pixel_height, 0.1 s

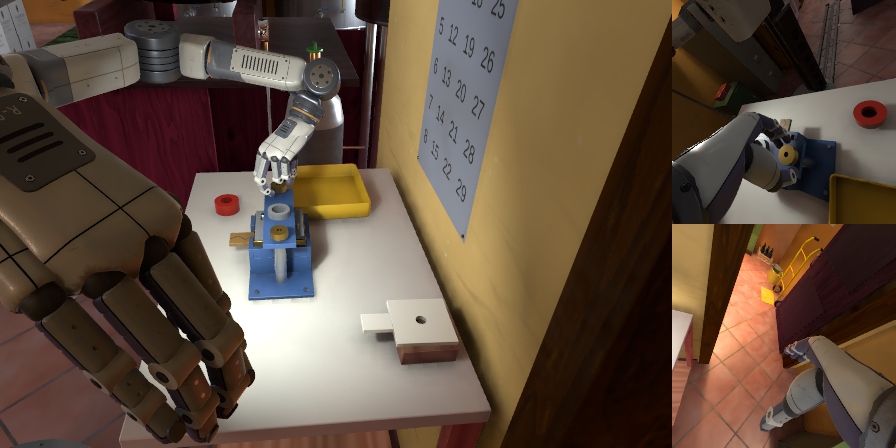R -101 200 178, 0 100 0, 92 0 -38, 96, tips 15 -12 123, 21 106 124, 4 106 125, -13 107 122, -28 104 102. L -103 473 840, 0 100 -1, 72 0 69, 37, tips 15 -21 124, 24 -73 126, 6 -73 125, -10 -40 66, -21 -39 60. Base. Camera 598, 2 56 83, 100 -3 0

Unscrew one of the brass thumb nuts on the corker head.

R138340399 L278183125501560500498t500497500i500503500m500503500r500500500l500500500 B500500500
